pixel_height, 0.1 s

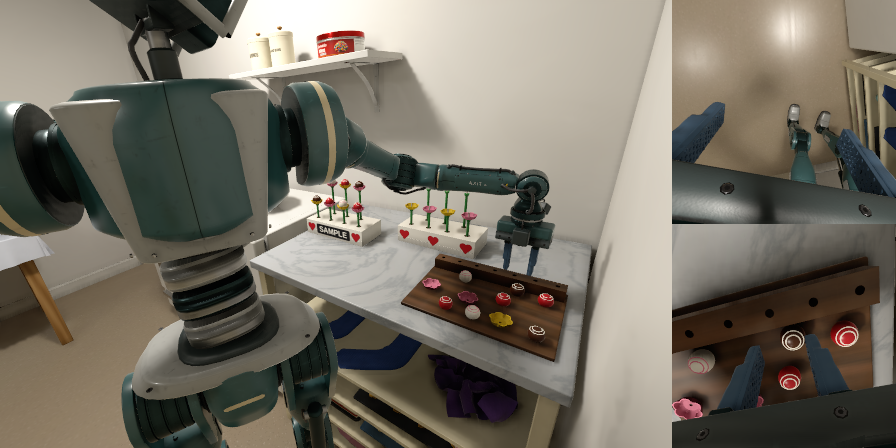R 421 425 672, 0 100 0, 76 0 -65, 41. L -699 239 779, 0 100 0, 92 0 38, 110. Base. Camera 508, -3 38 92, 100 8 0

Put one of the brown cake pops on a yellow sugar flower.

R520270077499500500500 L082213269
